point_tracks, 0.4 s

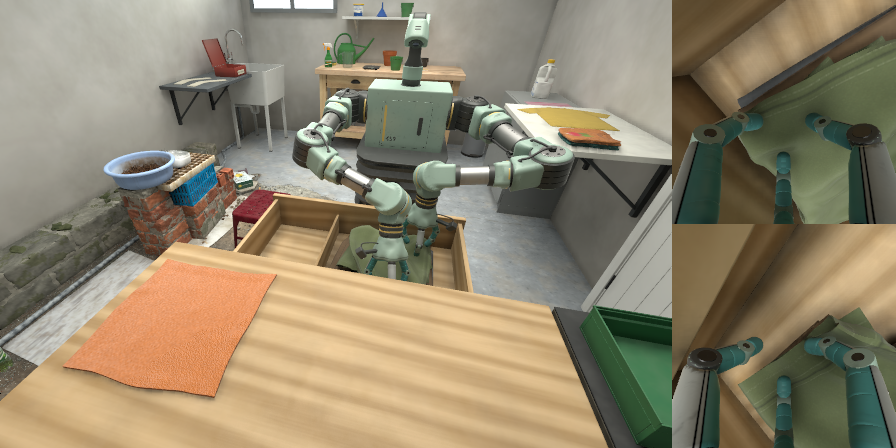R 136 176 807, -2 98 19, 3 -19 98, 54, tips 0 -36 147, 30 18 146, -31 18 146. L 256 66 965, -1 82 57, -24 55 -80, 55, tips 0 36 147, 30 -18 147, -31 -18 147. Base. Camera 1358, 1 -82 -57
0: (389.0, 245.8, 0.785)
1: (388.8, 295.8, 0.771)
2: (384.8, 284.5, 0.844)
3: (0.000, -0.036, 0.147)
4: (0.030, 0.018, 0.146)
5: (-0.031, 0.018, 0.146)
10: (422.7, 211.7, 0.897)
11: (415.9, 251.3, 0.935)
12: (416.5, 236.8, 0.995)
13: (0.000, 0.036, 0.147)
14: (0.030, -0.018, 0.147)
15: (-0.031, -0.018, 0.147)
base: (0.000, 0.000, 0.000)

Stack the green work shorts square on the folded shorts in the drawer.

0: (389.1, 245.9, 0.785)
1: (388.9, 296.1, 0.770)
2: (384.9, 284.6, 0.844)
3: (0.000, -0.035, 0.147)
4: (0.030, 0.018, 0.147)
5: (-0.033, 0.019, 0.147)
10: (429.2, 196.1, 0.875)
11: (422.2, 237.7, 0.910)
12: (422.3, 224.3, 0.971)
14: (0.030, -0.017, 0.147)
